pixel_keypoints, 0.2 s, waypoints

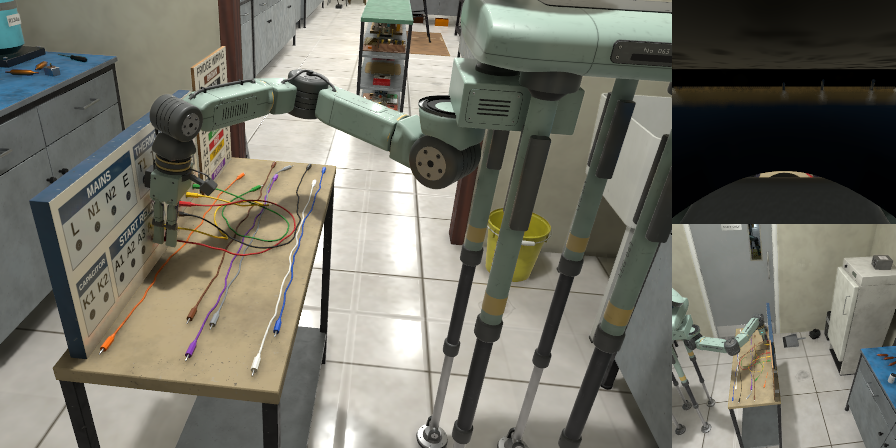R -337 18 1069, -22 84 49, 10 -48 87, 18. Base. Camera 1410, 4 -87 -49

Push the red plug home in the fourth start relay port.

R346437504340523504347509504 B500500500
